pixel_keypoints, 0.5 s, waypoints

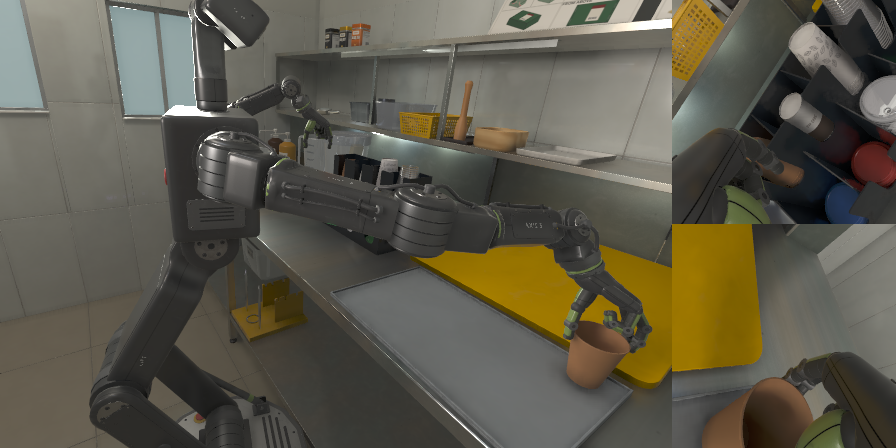R 485 210 656, -9 98 19, 97 13 -18, 84, tips 15 -2 125, 24 98 126, 6 97 126, -10 41 63, -21 39 57. L -68 -295 1324, -10 87 48, -97 3 -26, 50, tips 15 -2 124, 15 -92 126, 6 -43 74, -10 -41 66, -21 -39 59. Base. Camera 512, 6 -93 -36

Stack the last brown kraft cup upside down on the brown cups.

R751507459702591477755609477t500503501i500499500m500498500r500500500l500500500 L494318480480367441501372448t500500500i500499500m500500499r500500500l500500500 B500500500
